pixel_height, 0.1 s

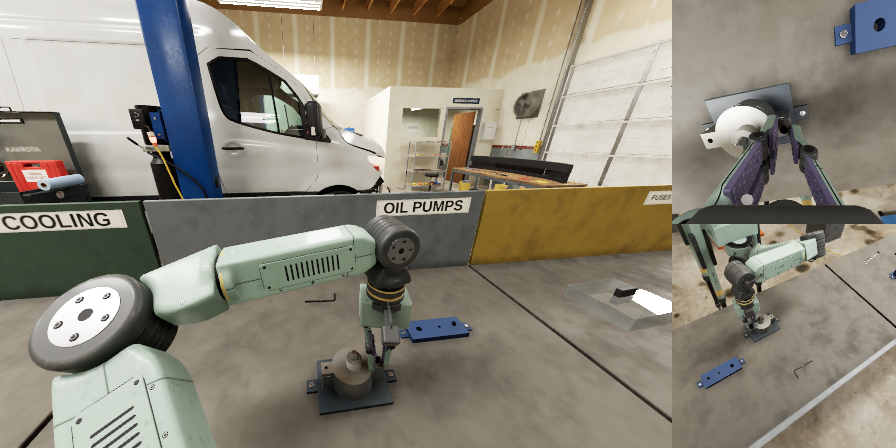R 83 394 320, -1 100 0, 100 1 -7, 15. Base. Camera 466, 0 35 94, 100 0 0

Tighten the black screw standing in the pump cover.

R378354071500440499500 B500500500
